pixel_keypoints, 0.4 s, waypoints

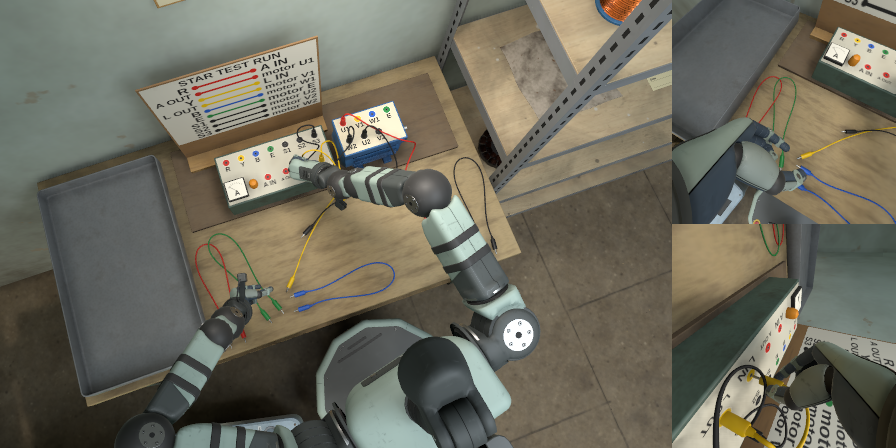R -89 -165 1395, -4 -51 86, -100 6 -1, 2, tips 13 29 105, 13 49 106, 6 38 53, -8 36 47. L -174 153 1258, 67 -18 72, 73 4 -68, 18, tips 12 -18 104, 13 -61 105, 6 -36 62, -8 -34 55. Base. Camera 2268, 0 -24 -97

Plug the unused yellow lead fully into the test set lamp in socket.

R465436504469406504463407504t501510497i502489496m500500501r500500500 L385616500t500500500i500500500m500500500r500500500 B500500500
